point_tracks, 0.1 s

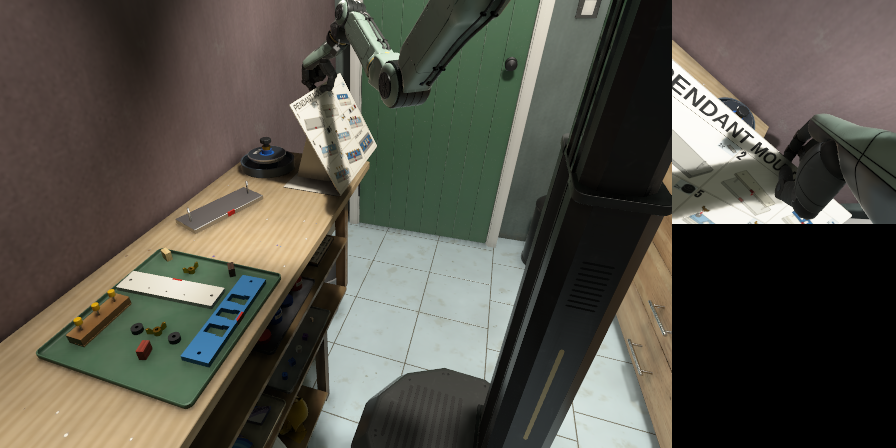R -46 -425 1299, 14 70 70, -90 -21 39, 0, tips 21 49 128, 25 68 132, 8 54 76, -13 51 68. Base. Camera 585, -2 -84 -54
0: (314.3, 54.2, 1.215)
1: (323.6, 91.4, 1.295)
2: (318.1, 90.8, 1.303)
3: (0.021, 0.049, 0.128)
4: (0.025, 0.068, 0.132)
5: (0.008, 0.054, 0.076)
6: (-0.013, 0.051, 0.068)
base: (0.000, 0.000, 0.000)

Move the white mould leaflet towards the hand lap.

0: (312.4, 55.4, 1.217)
1: (321.4, 92.3, 1.298)
2: (316.0, 91.7, 1.306)
3: (0.022, 0.049, 0.128)
4: (0.025, 0.067, 0.132)
base: (0.000, 0.000, 0.001)
